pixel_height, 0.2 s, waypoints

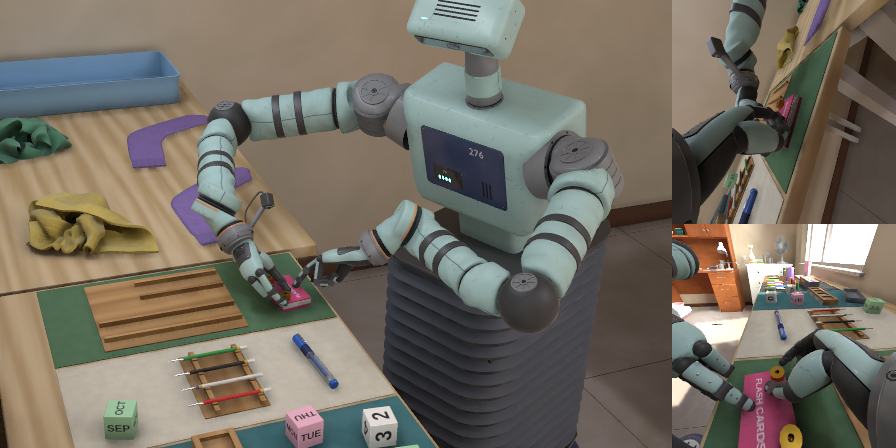R -61 839 1435, 70 71 -5, -6 0 -100, 17, tips 13 19 104, 13 60 105, 6 37 62. L 8 855 1460, -31 93 -21, 95 27 -17, 0, tips 28 -65 79, 24 -92 102, 5 -34 53. Base. Camera 868, 2 44 90, 100 -4 0

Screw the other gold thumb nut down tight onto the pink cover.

R282294028500500500501t499499500i500500500m500500500 L322302000498500494500t500500501i499529504m500500500 B500500500
